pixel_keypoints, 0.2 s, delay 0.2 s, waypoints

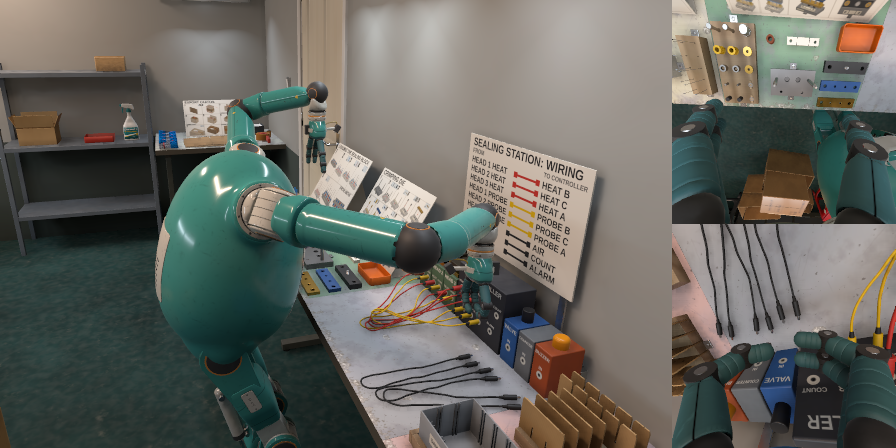R 333 218 1204, -2 99 16, -9 -17 98, 19, tips 0 -19 130, 12 18 131, -12 18 131. L -64 -205 1725, -1 94 34, 31 32 -89, 126, tips 0 75 145, 12 -74 147, -12 -74 147. Base. Camera 733, 1 -94 -34

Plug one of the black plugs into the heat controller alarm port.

R662588427663673423655660432t500500500i500501500m500500500 L480356500487416500475402500 B500500500
